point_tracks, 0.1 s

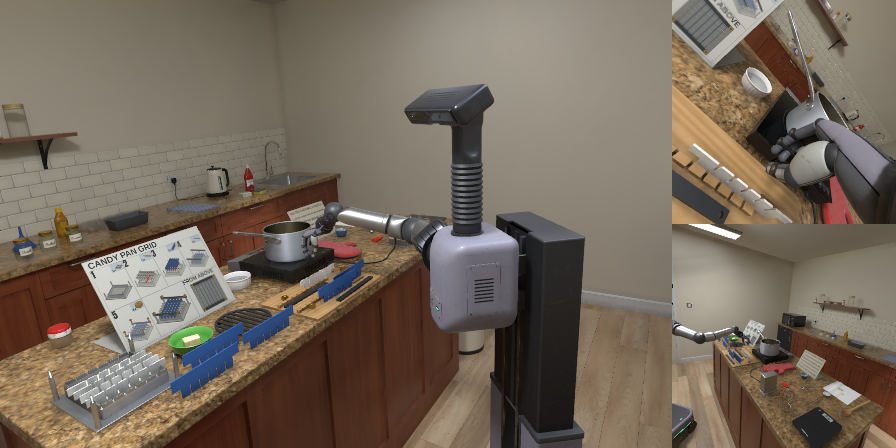R -93 109 1679, -2 95 31, -77 -22 60, 11, tips 13 28 105, 20 51 106, 5 51 105, -8 34 55. Base. Camera 657, -8 -96 -26
0: (309.7, 221.5, 1.642)
1: (312.6, 253.8, 1.670)
2: (306.4, 251.7, 1.688)
3: (0.013, 0.028, 0.105)
4: (0.020, 0.051, 0.106)
5: (0.005, 0.051, 0.105)
6: (-0.008, 0.034, 0.055)
base: (0.000, 0.000, 0.000)

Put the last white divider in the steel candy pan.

0: (315.4, 226.1, 1.632)
1: (318.0, 258.3, 1.663)
2: (310.8, 255.8, 1.681)
3: (0.013, 0.026, 0.105)
4: (0.020, 0.052, 0.106)
5: (0.005, 0.053, 0.105)
6: (-0.008, 0.034, 0.054)
